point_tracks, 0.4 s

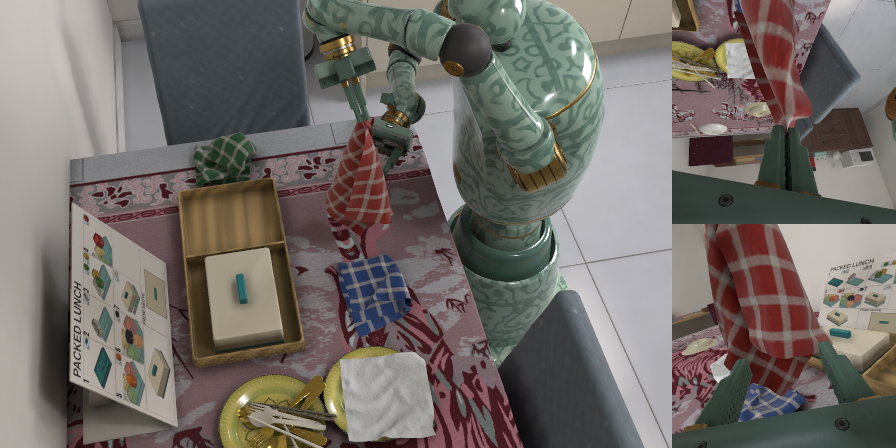R 77 -135 1910, -44 71 -55, -90 -34 28, 66. L 51 -211 1642, 34 92 18, 94 -32 -12, 2. Base. Camera 1629, -1 -61 -79
0: (390.5, 128.8, 1.976)
1: (386.7, 169.5, 1.898)
2: (351.9, 157.3, 1.922)
10: (340.3, 55.0, 1.620)
11: (366.6, 112.3, 1.641)
12: (355.7, 116.2, 1.643)
base: (0.000, 0.000, 0.000)

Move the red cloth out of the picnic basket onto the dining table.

0: (395.4, 144.7, 1.954)
1: (386.7, 186.0, 1.877)
2: (353.1, 171.2, 1.905)
10: (340.3, 55.0, 1.620)
11: (366.4, 112.4, 1.641)
12: (356.0, 116.1, 1.643)
